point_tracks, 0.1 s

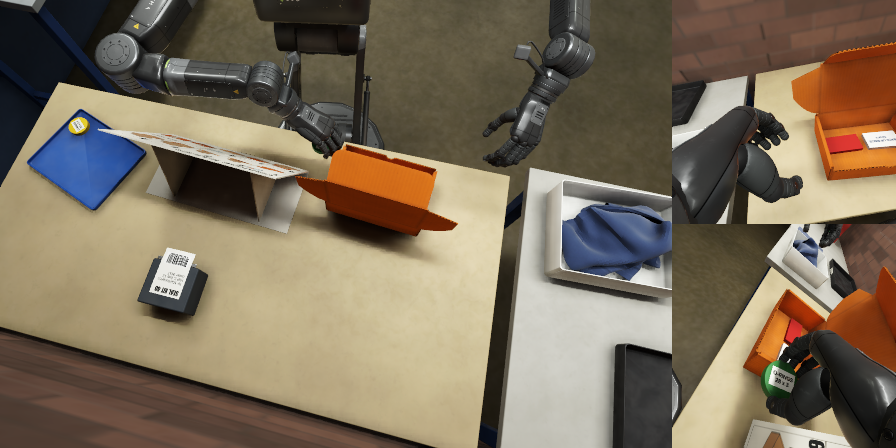R -36 -210 1003, 5 33 94, 94 32 -16, 47, tips 15 18 124, 22 80 125, 4 80 125, -12 73 122, -27 74 109. L 347 -179 899, -46 30 84, 7 -93 37, 52, tips 15 -13 124, 21 -80 125, 4 -80 125, -13 -81 122, -27 -83 109. Base. Camera 1818, -2 -32 -95
0: (316.5, 112.0, 0.890)
1: (308.6, 136.3, 1.008)
2: (333.1, 143.8, 0.998)
3: (0.015, 0.018, 0.124)
4: (0.022, 0.080, 0.125)
5: (0.004, 0.080, 0.125)
6: (-0.012, 0.073, 0.122)
7: (-0.027, 0.074, 0.109)
10: (534.6, 116.7, 0.799)
11: (486.8, 130.9, 0.912)
12: (489.2, 158.0, 0.886)
13: (0.015, -0.013, 0.124)
14: (0.021, -0.080, 0.125)
15: (0.004, -0.080, 0.125)
16: (-0.013, -0.081, 0.122)
17: (-0.027, -0.083, 0.109)
base: (0.000, 0.000, 0.000)

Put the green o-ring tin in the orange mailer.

0: (340.9, 120.0, 0.886)
1: (335.2, 145.3, 1.004)
2: (354.8, 150.2, 0.993)
3: (0.019, 0.058, 0.110)
4: (0.020, 0.053, 0.119)
5: (0.005, 0.064, 0.121)
10: (534.5, 116.6, 0.799)
11: (486.8, 130.8, 0.912)
12: (489.1, 158.0, 0.886)
17: (-0.028, -0.083, 0.109)
